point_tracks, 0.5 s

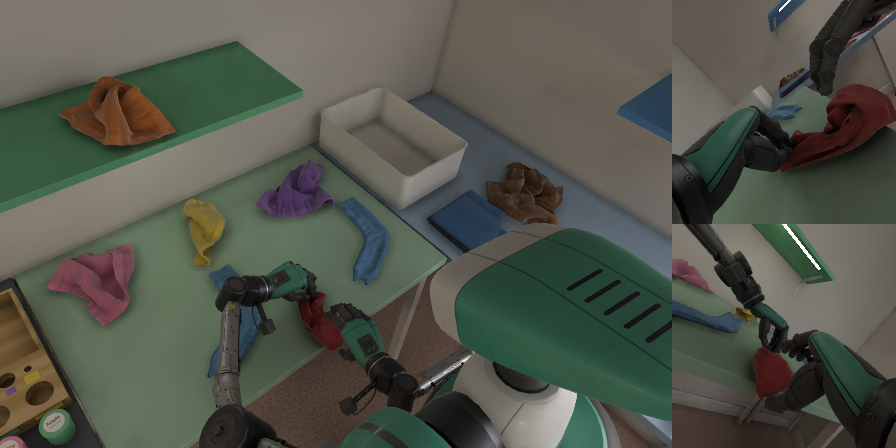R 1 243 1113, -40 8 91, -31 -95 -6, 75, tips 15 2 124, 21 91 125, 4 92 125, -13 92 122, -28 93 108. L -66 169 1208, 34 41 85, -75 66 -2, 0, tips 15 -41 124, 21 -53 125, 4 -52 125, -13 -47 122, -27 -49 110. Base. Camera 1015, 9 -68 -72
0: (360.1, 340.0, 1.003)
1: (342.3, 352.8, 1.115)
2: (329.0, 312.5, 1.110)
3: (0.015, 0.002, 0.124)
4: (0.021, 0.091, 0.125)
5: (0.004, 0.092, 0.125)
6: (-0.013, 0.092, 0.122)
7: (-0.028, 0.093, 0.108)
10: (286.4, 277.2, 1.106)
11: (304.3, 295.9, 1.208)
12: (310.5, 290.3, 1.208)
13: (0.015, -0.041, 0.124)
14: (0.021, -0.053, 0.125)
15: (0.004, -0.052, 0.125)
16: (-0.013, -0.047, 0.122)
17: (-0.027, -0.049, 0.110)
base: (0.000, 0.000, 0.000)

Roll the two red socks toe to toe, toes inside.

0: (355.9, 338.3, 1.009)
1: (338.2, 347.2, 1.122)
2: (327.9, 311.7, 1.117)
3: (0.015, 0.010, 0.124)
4: (0.021, 0.084, 0.125)
5: (0.004, 0.088, 0.125)
6: (-0.013, 0.085, 0.122)
7: (-0.028, 0.087, 0.109)
10: (286.4, 277.3, 1.107)
11: (304.3, 296.0, 1.208)
12: (310.6, 290.4, 1.209)
13: (0.015, -0.040, 0.124)
14: (0.021, -0.052, 0.125)
16: (-0.013, -0.048, 0.122)
17: (-0.027, -0.050, 0.110)
